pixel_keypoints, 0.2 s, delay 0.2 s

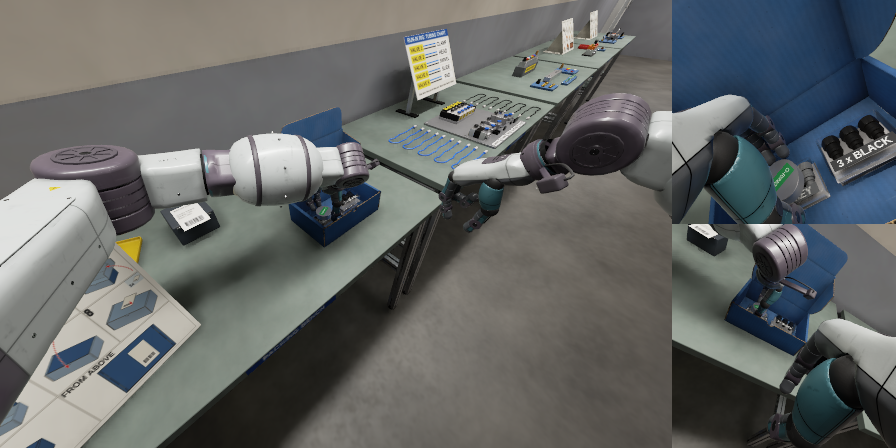R 267 -13 548, 0 72 69, -60 -55 58, 16, tips 21 33 153, 23 83 155, 9 55 93. L -35 -45 810, 0 71 70, 70 50 -51, 62, tips 21 -17 153, 30 -99 155, 6 -100 155. Base. Camera 583, 0 -72 -70

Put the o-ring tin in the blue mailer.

R643418500628495504615484497t500500500i500500500m500500499 L487413460498474460479454468t500500500i500500500m500499500 B500500500
